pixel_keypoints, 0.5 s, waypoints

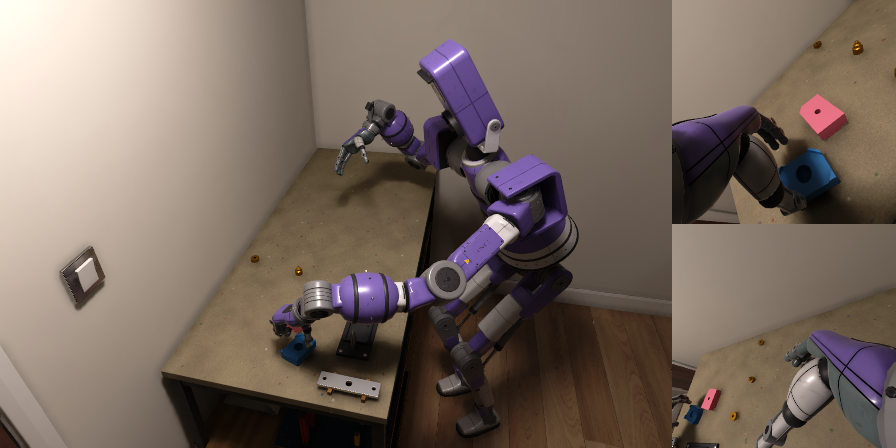R 52 -199 1565, -8 90 -42, -82 19 55, 96, tips 15 -12 123, 21 106 124, 4 106 125, -13 107 122. L -107 293 1208, 5 83 56, 82 28 -49, 70, tips 15 -5 124, 24 -89 126, 6 -90 125, -10 -40 66. Base. Camera 975, -5 -83 -56

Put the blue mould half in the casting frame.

L457633525474691525450672521t500500500i500501500m500500500r500500500 B500500500
